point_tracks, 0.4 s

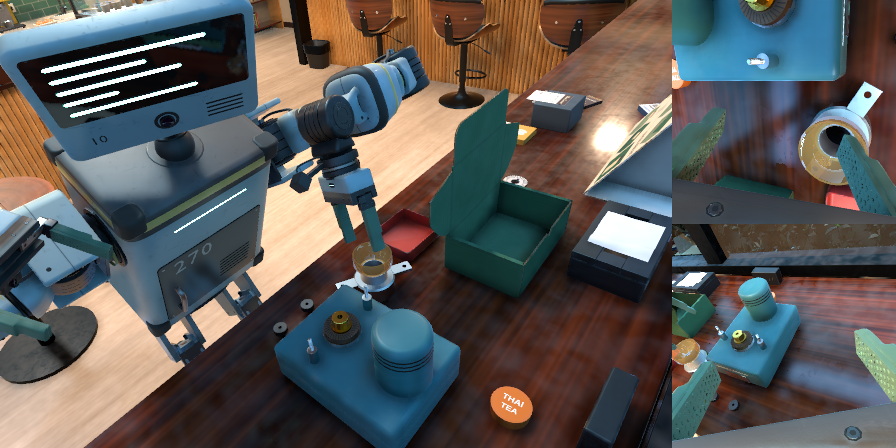R -306 73 512, 94 34 7, -18 66 -73, 110. L 46 26 760, 30 92 24, -42 -10 90, 92. Base. Camera 650, -12 -79 -60
0: (-31.3, 251.1, 0.504)
1: (103.3, 246.5, 0.560)
2: (33.6, 332.7, 0.465)
10: (341.0, 171.8, 0.731)
11: (347.0, 234.2, 0.810)
12: (377.8, 242.7, 0.709)
base: (0.000, 0.000, 0.000)

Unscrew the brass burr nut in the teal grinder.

0: (-31.1, 250.9, 0.504)
1: (103.5, 246.3, 0.560)
2: (33.8, 332.4, 0.465)
10: (337.1, 176.4, 0.710)
11: (351.2, 237.6, 0.791)
12: (364.3, 253.7, 0.683)
